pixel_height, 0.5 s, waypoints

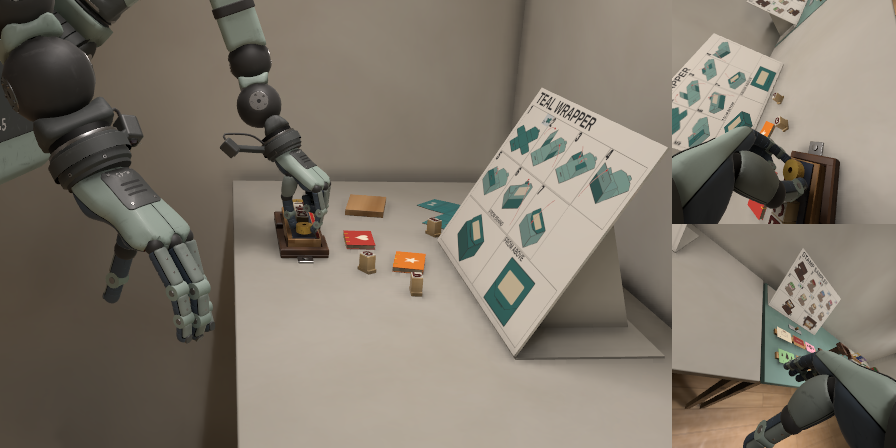R -136 286 630, 0 100 0, 86 0 -52, 81, tips 13 -10 103, 18 89 104, 3 90 105, -11 90 102. L -32 414 1247, 0 100 0, -88 0 48, 14, tips 14 -20 104, 13 -57 105, 5 -37 59, -8 -35 53. Base. Camera 461, 1 31 95, 100 -4 0

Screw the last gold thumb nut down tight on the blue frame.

R155306175 L304223047500500500486t496484496i503516496m500500499r500500500 B500500500
